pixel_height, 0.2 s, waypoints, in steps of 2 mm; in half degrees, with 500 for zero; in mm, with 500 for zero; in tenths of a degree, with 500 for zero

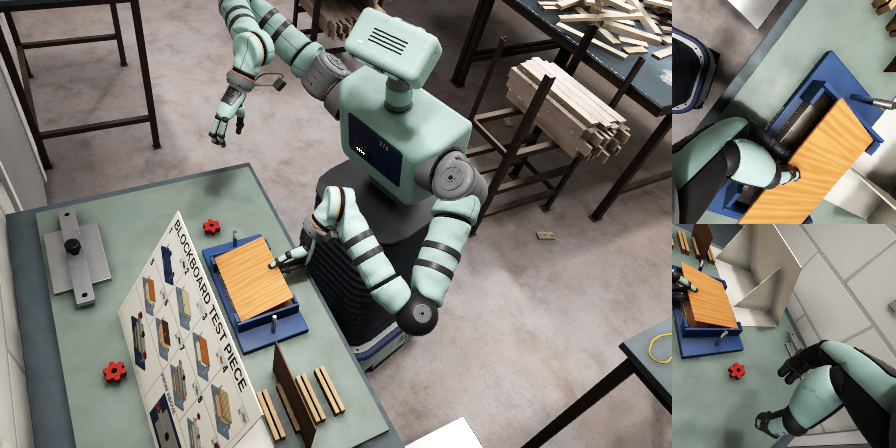R -140 779 945, 1 100 0, -55 0 -84, 46, tips 12 10 104, 18 68 105, 4 68 105. L -11 928 692, -88 23 -42, -24 -97 -2, 0, tips 13 -35 105, 18 -45 105, 3 -44 105. Base. Camera 1830, 10 74 67, 99 -14 0

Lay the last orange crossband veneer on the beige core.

R229135526500500500501t500500500i500500500m500500500 L273268448506500489500t500501500i500499500m500499500 B500500500
